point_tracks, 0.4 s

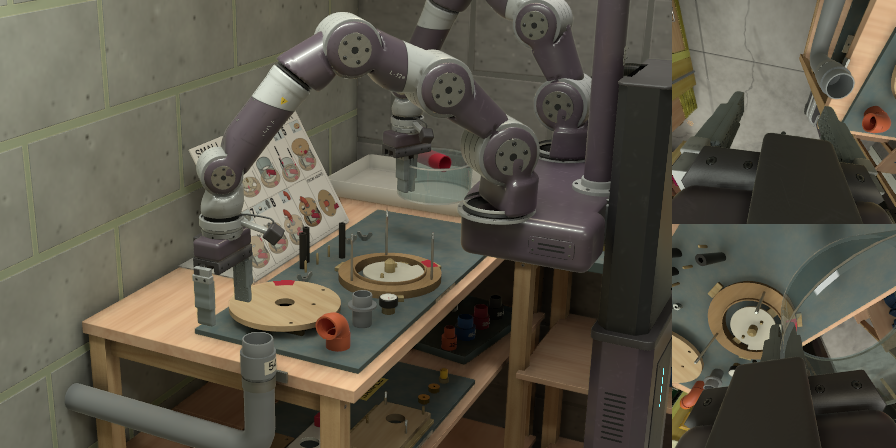R 150 -82 2287, 0 94 34, 83 -19 52, 6. L -177 130 1708, 0 94 34, 47 -30 83, 94. Base. Camera 876, 0 -94 -34
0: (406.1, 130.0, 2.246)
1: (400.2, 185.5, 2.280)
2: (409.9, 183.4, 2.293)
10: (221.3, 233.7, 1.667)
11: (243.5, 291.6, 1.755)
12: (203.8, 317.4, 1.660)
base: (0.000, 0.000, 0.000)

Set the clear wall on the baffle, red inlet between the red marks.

0: (384.7, 128.9, 2.214)
1: (379.1, 184.2, 2.254)
2: (388.4, 183.9, 2.256)
10: (221.3, 233.8, 1.667)
11: (243.5, 291.7, 1.755)
12: (203.8, 317.5, 1.660)
